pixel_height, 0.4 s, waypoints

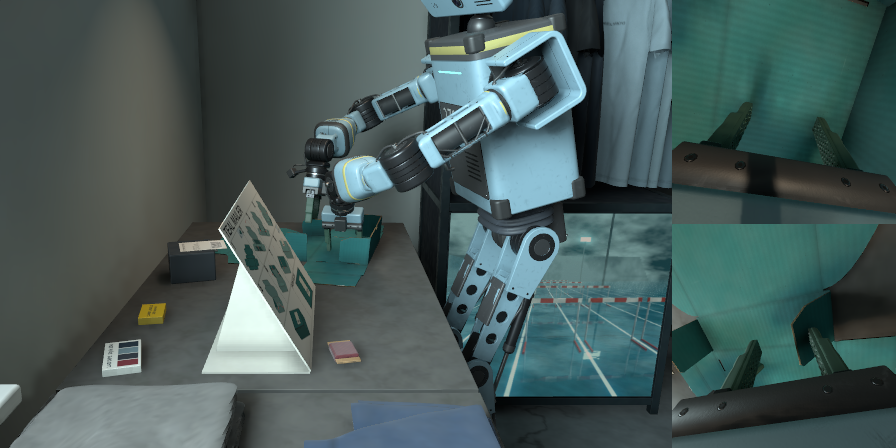R -71 470 1818, -11 96 -24, 19 26 95, 60. L 26 523 1706, 5 96 26, 98 0 -19, 76. Base. Camera 540, 0 26 97, 100 -1 0

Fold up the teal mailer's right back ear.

R308232034500500500499 L343251002500500500501 B500500500
